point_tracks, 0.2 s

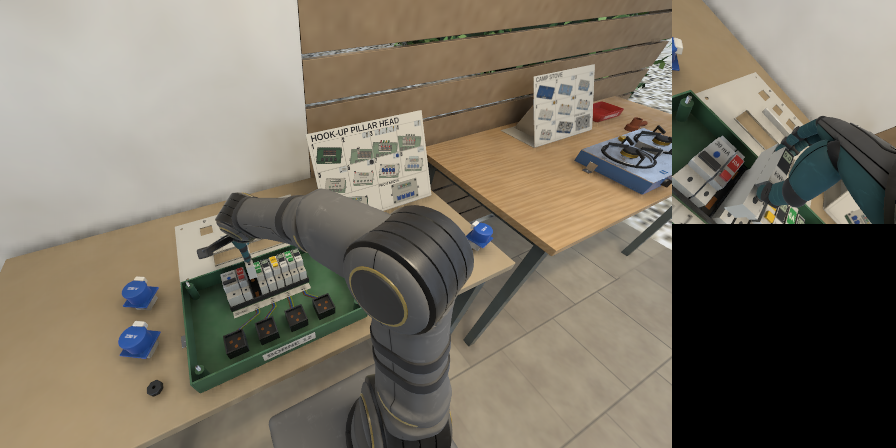R -214 60 660, 0 72 70, -44 -63 65, 39, tips 13 10 105, 18 62 106, 4 62 105. Base. Camera 663, 0 -71 -70
0: (230.4, 209.9, 0.576)
1: (246.4, 257.5, 0.641)
2: (240.7, 240.0, 0.679)
3: (0.013, 0.010, 0.105)
4: (0.018, 0.062, 0.106)
5: (0.004, 0.062, 0.105)
base: (0.000, 0.000, 0.000)

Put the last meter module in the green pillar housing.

0: (227.7, 213.7, 0.579)
1: (243.7, 258.1, 0.649)
2: (239.7, 244.8, 0.678)
3: (0.015, 0.034, 0.100)
4: (0.017, 0.047, 0.102)
5: (0.004, 0.052, 0.103)
